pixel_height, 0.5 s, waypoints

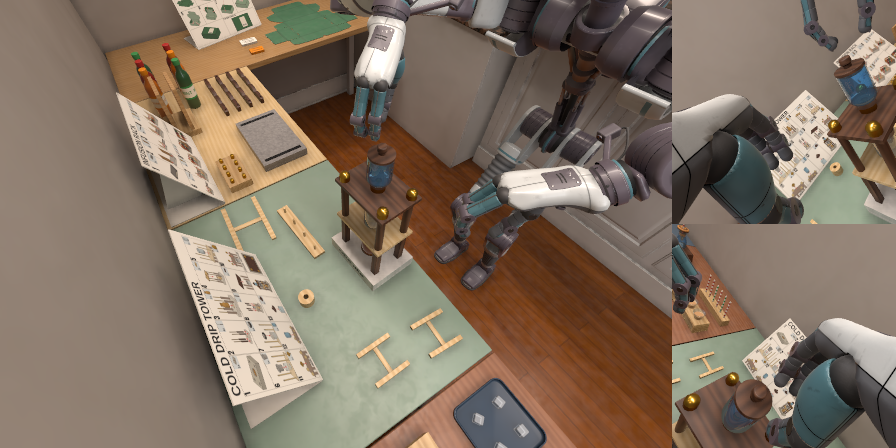R 63 396 521, -3 100 -6, -47 -7 -88, 39, tips 21 29 153, 34 88 155, 9 88 154. L 239 469 317, -34 94 -1, 94 34 1, 47, tips 21 -25 153, 33 -92 155, 9 -92 154. Base. Camera 861, -3 82 58, 100 4 0

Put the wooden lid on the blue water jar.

R341099438482489508502t500499500i500501500m500501500 L480225393500500500501t500500500i500500500 B500500501
